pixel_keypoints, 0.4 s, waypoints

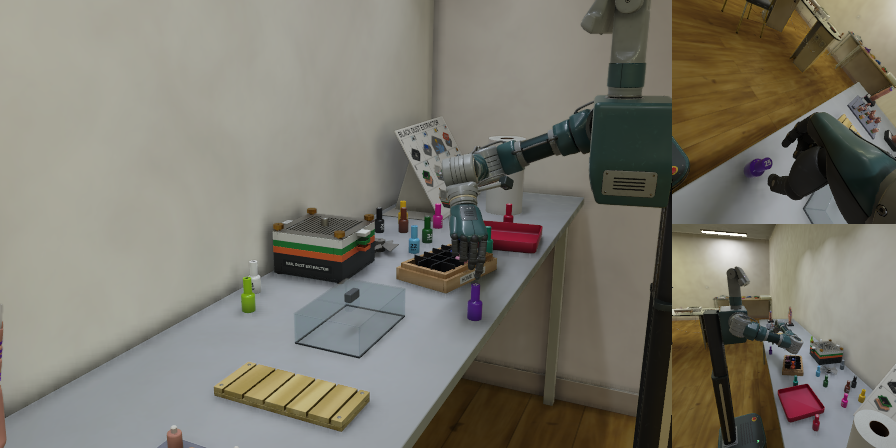R 301 97 1445, 3 96 27, 2 27 -96, 27, tips 15 17 125, 15 76 125, 7 43 74, -10 40 66, -22 39 60. Base. Camera 1488, -2 -96 -27

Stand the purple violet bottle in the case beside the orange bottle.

R638490502634565499638574504t500500500i500500500m500501500r500500499l500500500 B500500500
